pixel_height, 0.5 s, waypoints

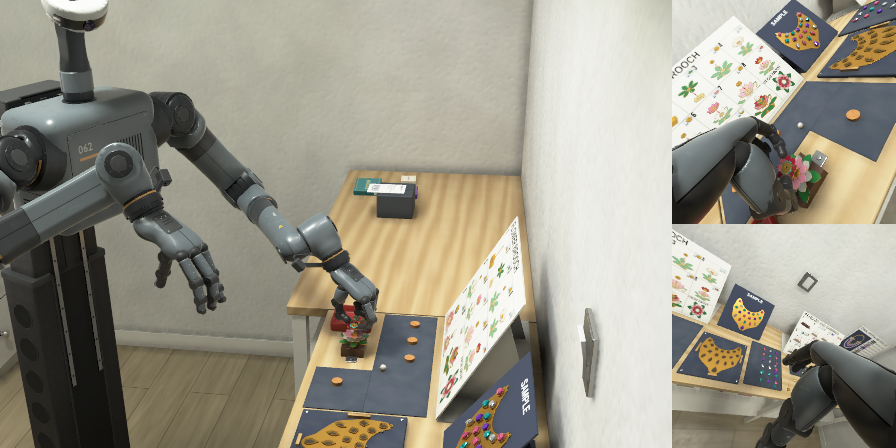R -251 611 1215, 0 100 0, 84 0 -55, 96, tips 17 -13 122, 29 106 123, 6 107 125, -18 107 121. L 28 910 1619, -1 100 1, -85 -1 53, 12, tips 17 -25 108, 26 -65 110, 6 -44 70, -13 -40 62. Base. Camera 967, -1 38 92, 100 2 0

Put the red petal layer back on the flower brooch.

R186288356 L355330044500500500488t501498499i500505498m500500501r500500501 B500500500
